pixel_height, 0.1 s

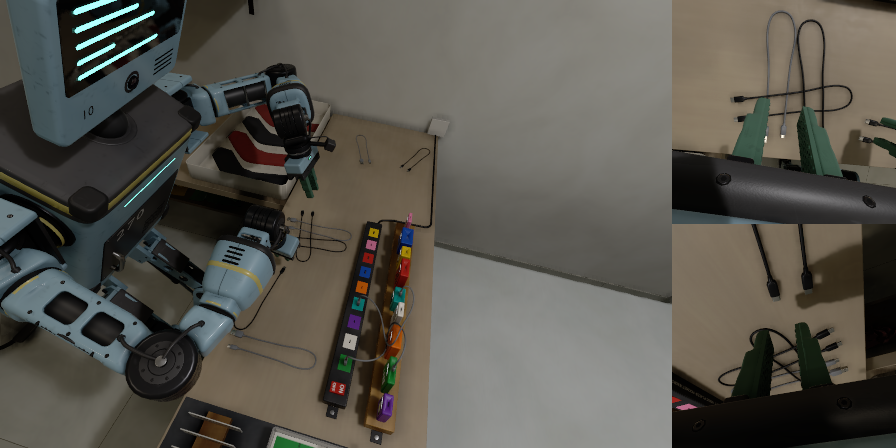R -82 702 519, 12 94 31, -93 -1 37, 21. L -14 597 675, 30 95 -9, -33 1 -94, 26. Base. Camera 767, 7 73 68, 100 -9 0

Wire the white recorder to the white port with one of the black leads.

R281260047500500500500 L311189170 B500500500
